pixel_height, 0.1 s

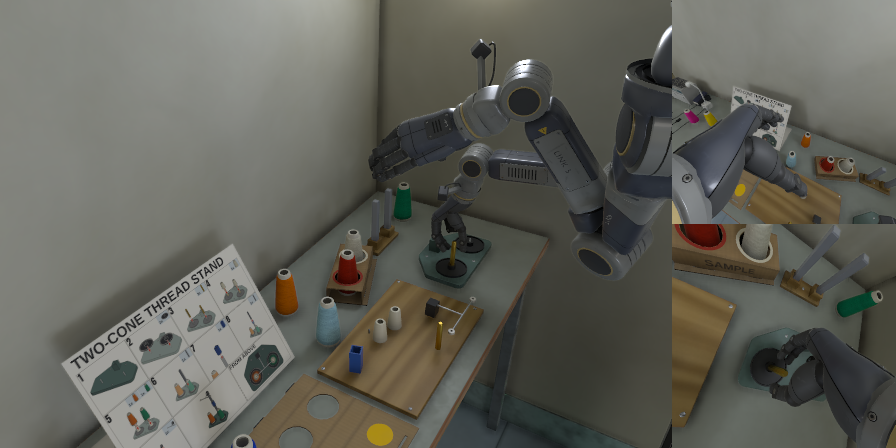R 276 794 1170, 26 93 -27, -63 38 68, 38, tips 15 20 125, 24 73 125, 6 73 125, -10 40 66, -21 39 60. L 115 412 875, -15 80 58, 98 4 19, 96, tips 15 12 123, 21 -106 124, 4 -106 125, -13 -107 122, -28 -104 102. Base. Camera 865, -1 53 85, 100 2 0

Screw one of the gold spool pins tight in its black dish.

R452245071500500500497t500503500i500497500m500498500r500500499l500500500 L407157452 B500500500
